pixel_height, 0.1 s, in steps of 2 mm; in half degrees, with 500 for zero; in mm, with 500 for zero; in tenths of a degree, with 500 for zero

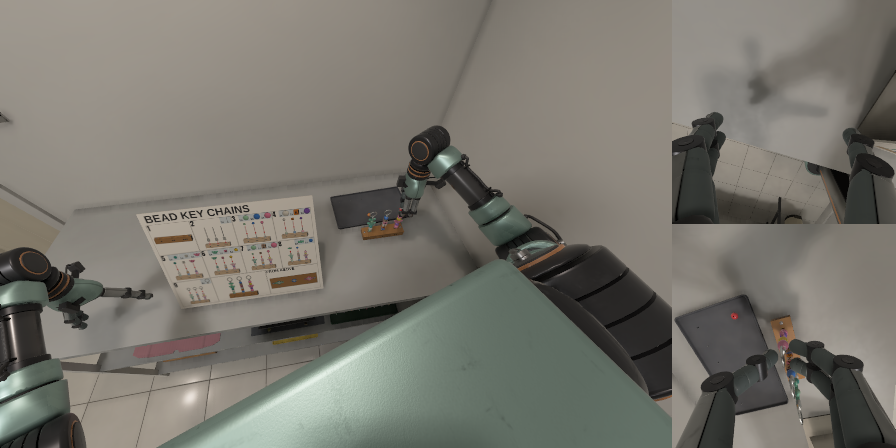R 217 552 457, 0 100 1, -4 1 -100, 12, tips 0 -15 145, 12 14 147, -12 14 147. L -584 611 164, 0 100 0, 90 0 44, 126, tips 0 75 145, 12 -74 147, -12 -74 147. Base. Camera 1486, 0 81 58, 100 0 0

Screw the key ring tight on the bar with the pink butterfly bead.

R402209463500491500501t500500500i500500500m500500500 L114307438 B500500500
